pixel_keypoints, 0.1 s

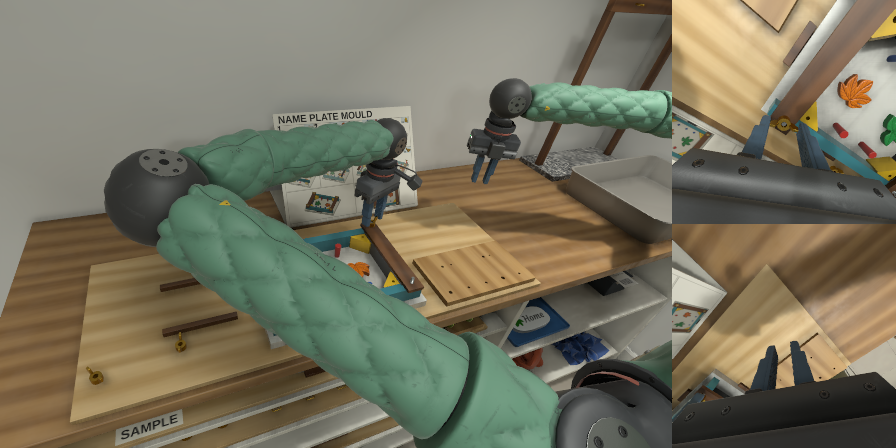R 378 -121 988, -9 79 60, 99 15 -5, 19. L 91 -17 935, -8 80 60, -70 38 -60, 38. Camera 647, 9 -79 -60

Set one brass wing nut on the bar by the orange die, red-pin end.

R658366500 L543426500533490513539486487
